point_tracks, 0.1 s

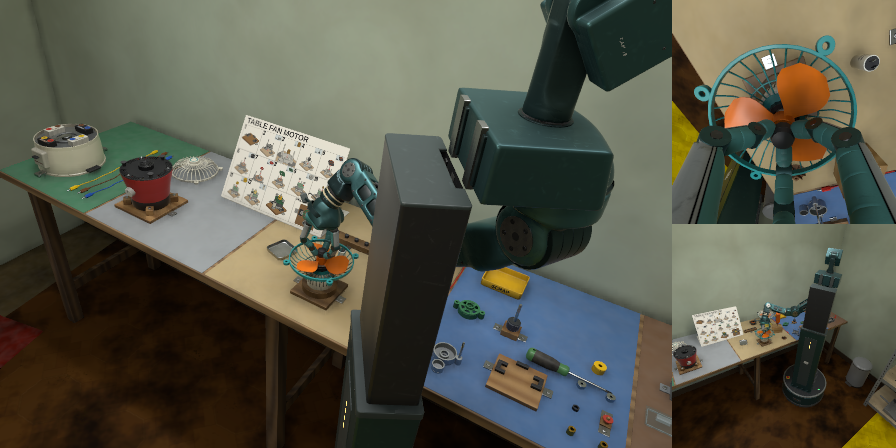R -35 72 1328, -7 83 55, 99 -3 16, 19, tips 0 -19 151, 15 8 151, -15 8 151. Base. Camera 1747, 7 -82 -56
0: (324.2, 212.1, 1.262)
1: (314.6, 250.1, 1.325)
2: (328.9, 249.5, 1.331)
3: (0.000, -0.019, 0.151)
4: (0.015, 0.008, 0.151)
5: (-0.015, 0.008, 0.151)
base: (0.000, 0.000, 0.000)

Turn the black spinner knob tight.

0: (324.1, 212.1, 1.260)
1: (317.2, 248.5, 1.330)
2: (325.4, 250.8, 1.324)
3: (0.000, -0.001, 0.142)
4: (-0.008, -0.004, 0.136)
5: (0.009, -0.006, 0.135)
